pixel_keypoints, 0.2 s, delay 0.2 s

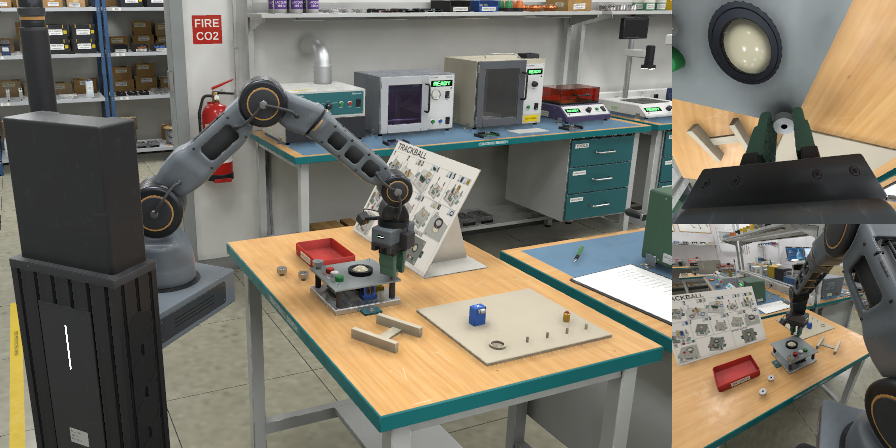R 127 99 1613, 0 95 30, 63 -24 74, 23. Base. Camera 666, 0 -95 -30

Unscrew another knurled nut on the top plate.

R556488500558568500552560500
